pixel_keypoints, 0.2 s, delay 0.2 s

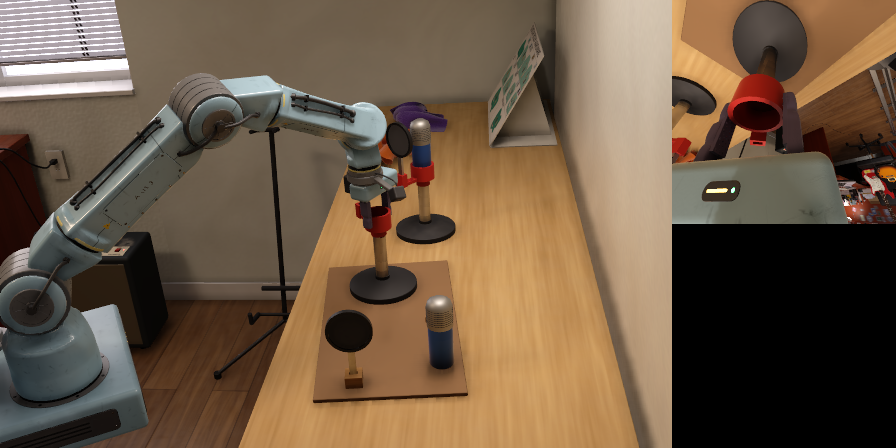R 66 -6 1569, 10 90 43, -63 39 -67, 53. Base. Camera 851, -10 -90 -43

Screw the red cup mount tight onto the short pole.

R523406512542487496513491528 B500500500
